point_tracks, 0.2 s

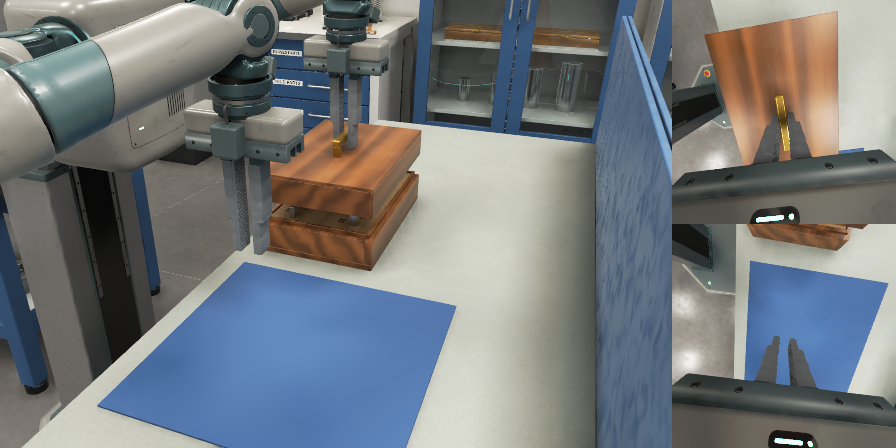R -104 20 737, 0 89 46, 93 17 -32, 16. L 16 -142 1011, 0 89 46, 93 16 -32, 14. Base. Camera 484, 0 -89 -45
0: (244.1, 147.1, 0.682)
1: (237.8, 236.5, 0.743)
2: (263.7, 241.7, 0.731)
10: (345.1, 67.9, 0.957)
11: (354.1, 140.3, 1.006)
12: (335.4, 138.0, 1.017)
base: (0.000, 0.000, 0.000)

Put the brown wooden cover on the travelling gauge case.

0: (244.4, 146.6, 0.683)
1: (238.0, 236.1, 0.744)
2: (263.8, 241.2, 0.732)
10: (345.1, 81.3, 0.968)
11: (350.1, 151.9, 1.019)
12: (339.2, 150.5, 1.026)
